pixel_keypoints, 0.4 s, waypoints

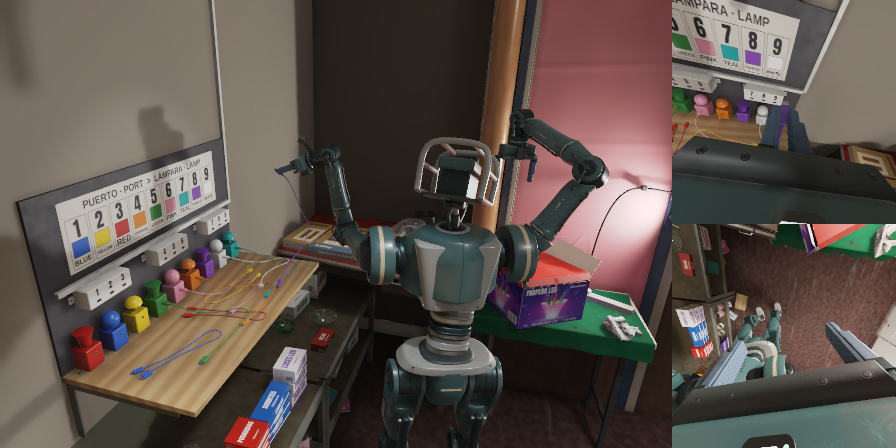R 622 -159 1603, 0 94 35, 100 -1 4, 110. L -204 -201 1708, -88 23 42, 34 -33 88, 12. Base. Camera 827, 0 -94 -35

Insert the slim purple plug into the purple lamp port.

R679381500 L469425541447444538444446545 B500500500
